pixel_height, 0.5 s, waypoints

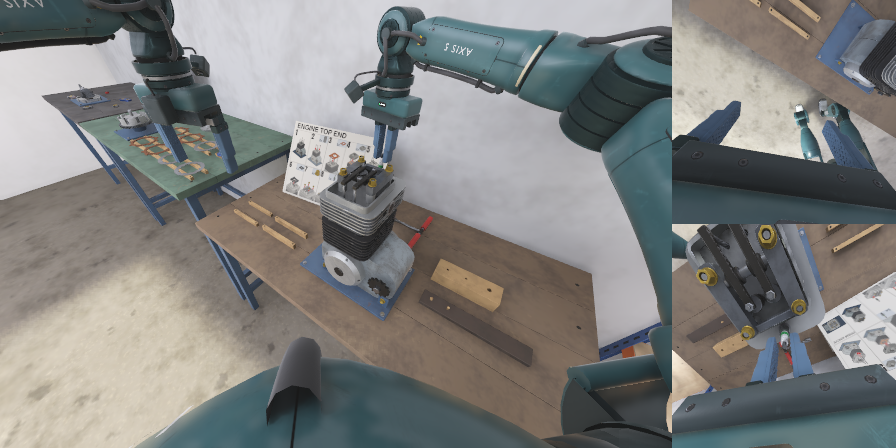R 105 229 476, 0 100 -1, -63 0 78, 18. L -244 195 386, 0 100 0, 94 0 -34, 110. Base. Head -7 43. Camera 582, 0 68 73, 100 0 0

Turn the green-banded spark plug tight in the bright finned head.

R382154353500366501500 L204159386500502500500 B500500500 E501500
